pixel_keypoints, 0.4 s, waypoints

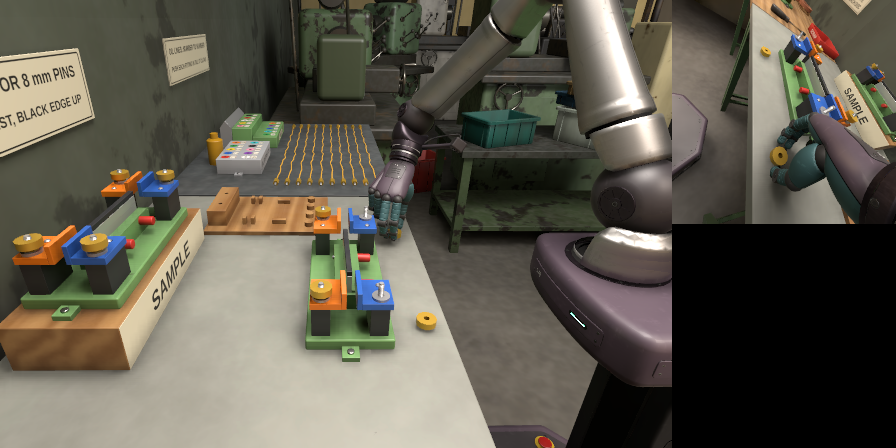R 123 9 864, -1 90 44, -49 38 -79, 36, tips 14 21 125, 24 72 125, 6 72 125, -10 40 66, -22 39 60. Base. Camera 408, 1 -90 -44

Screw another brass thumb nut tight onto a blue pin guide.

R562427502561501500553516506t501503500i500497500m500497500r500500500l500500500 B500500500
